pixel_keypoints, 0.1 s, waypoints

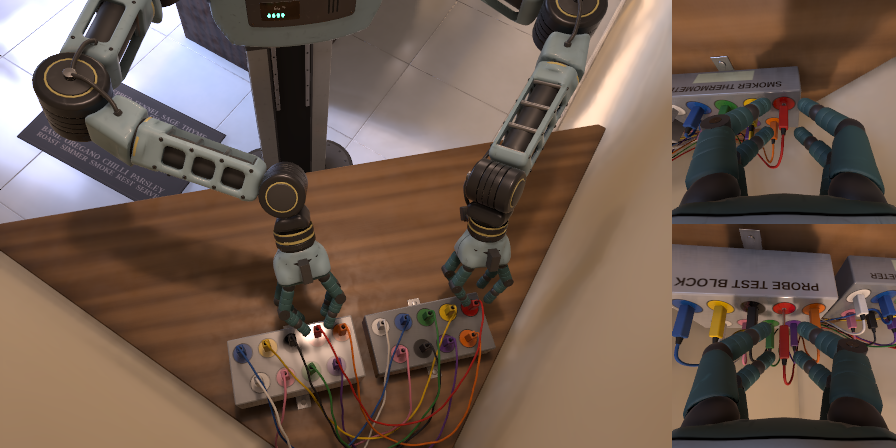R -35 151 781, 18 91 38, 95 -25 16, 26, tips 19 -20 131, 19 21 131, -19 18 130, -19 -18 130. L 242 117 858, 3 79 61, 99 -11 10, 26, tips 19 22 131, 19 -21 131, -19 -20 131, -19 20 131. Base. Camera 906, 5 -42 -91

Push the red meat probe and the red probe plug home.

R462537489466643490490632489t500500500i500500500m500501500r500497501 L646518501649594500621600500t500501500i500500500m500499500r500501500 B501500500
